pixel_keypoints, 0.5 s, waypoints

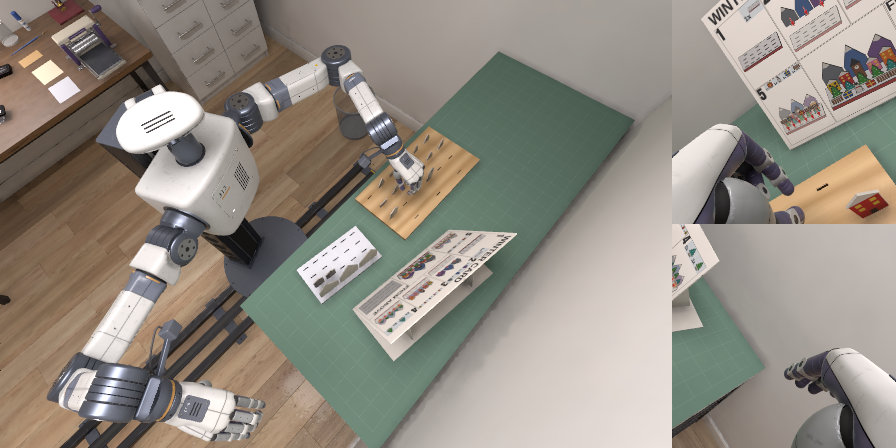R -202 336 650, 8 39 92, 94 27 -19, 96, tips 15 -12 123, 21 106 124, 4 106 125, -13 107 122, -28 104 102. L 221 -109 1056, 15 45 88, -74 -54 40, 3, tips 15 -34 124, 16 -61 126, 6 -43 74, -10 -41 66, -22 -39 59. Base. Camera 1877, -8 -39 -92

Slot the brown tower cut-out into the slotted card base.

R369765501 L602371544593404541602411539t500500500i500500500m500500500r500500500l500500500 B500500500
